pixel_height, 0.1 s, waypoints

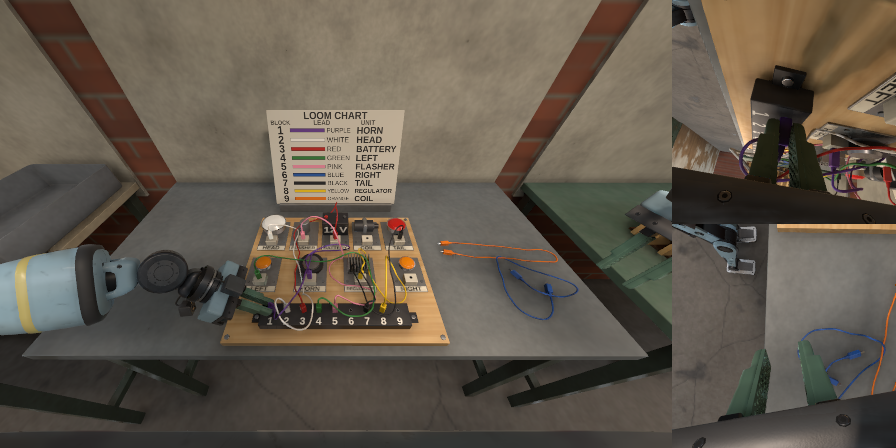R 463 310 205, -28 96 -8, -27 1 96, 28. L -156 483 227, 71 70 1, -1 -1 100, 11. Base. Head 0 45. Camera 543, 0 70 71, 100 0 0

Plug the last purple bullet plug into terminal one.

R621271232500500499500 L266305062500500498489 B500500500 E500497
